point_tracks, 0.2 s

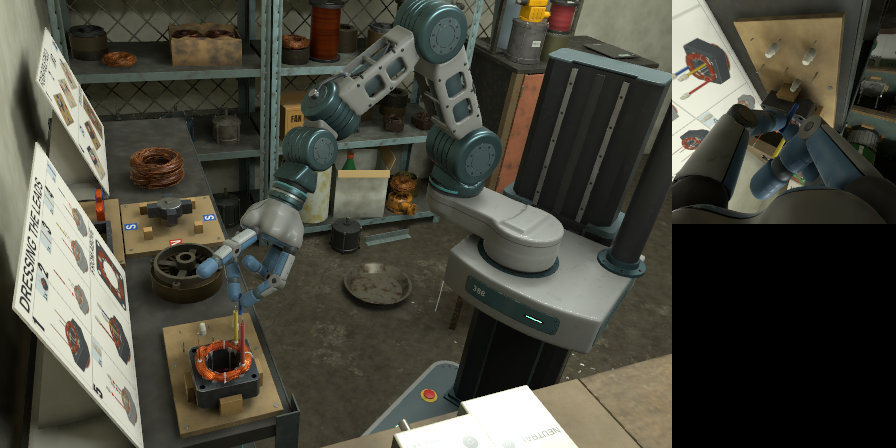R -150 112 919, -41 90 -12, 85 33 -41, 2, tips 0 -10 157, -24 0 98, 0 11 157, -124 0 138. Base. Camera 704, 8 -84 -53
0: (272.8, 225.1, 0.933)
1: (235.7, 290.6, 0.924)
2: (246.5, 295.8, 0.915)
3: (0.000, -0.010, 0.157)
4: (-0.024, 0.000, 0.098)
5: (0.000, 0.011, 0.157)
6: (-0.124, 0.000, 0.138)
base: (0.000, 0.000, 0.000)

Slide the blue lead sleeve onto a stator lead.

0: (273.8, 217.8, 0.897)
1: (231.2, 282.7, 0.894)
2: (240.1, 288.4, 0.884)
3: (0.000, -0.007, 0.156)
4: (-0.023, 0.000, 0.098)
5: (0.000, 0.007, 0.155)
